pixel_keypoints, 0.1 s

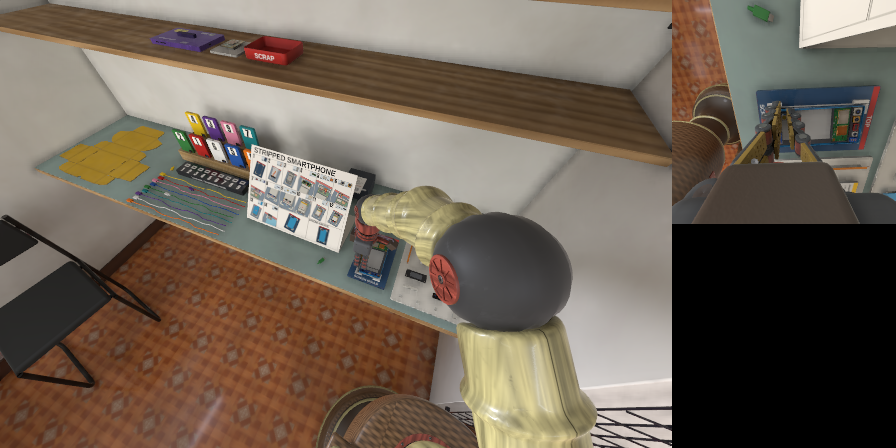R 89 131 861, -1 60 80, 38 -74 56, 9. Camera 1613, 0 -61 -79

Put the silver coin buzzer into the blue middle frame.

R528527500523558503525551497
